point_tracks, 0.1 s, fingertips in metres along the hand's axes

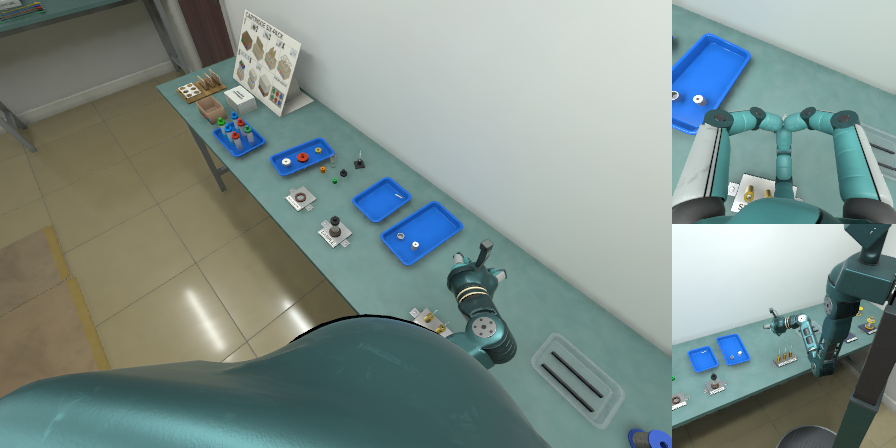R 346 116 700, 54 -10 83, 58 76 -29, 3, tips 0 -11 136, 8 5 137, -8 5 137. Base. Camera 816, 0 -55 -84
0: (469.6, 284.5, 0.600)
1: (473.6, 267.0, 0.703)
2: (480.5, 274.5, 0.697)
3 thumb: (0.000, -0.011, 0.136)
4 index: (0.008, 0.005, 0.137)
5 middle: (-0.008, 0.005, 0.137)
base: (0.000, 0.000, 0.000)

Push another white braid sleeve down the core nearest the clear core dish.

0: (471.1, 301.9, 0.581)
1: (478.6, 278.4, 0.679)
2: (485.2, 285.1, 0.673)
3 thumb: (0.000, -0.006, 0.134)
4 index: (0.003, 0.002, 0.133)
5 middle: (-0.003, 0.002, 0.133)
